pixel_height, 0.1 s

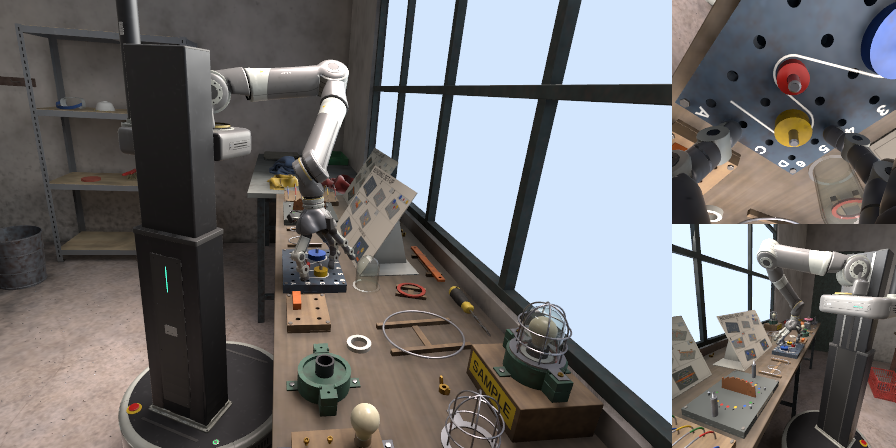R -20 480 1022, 13 99 -9, 66 -2 75, 86, tips 0 -57 174, 30 115 164, 0 53 178, -30 116 164. Base. Camera 531, 2 32 95, 100 -6 0

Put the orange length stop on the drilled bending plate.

R318264058500500500491t500506501i500508494m500495500r500508493 B500500500
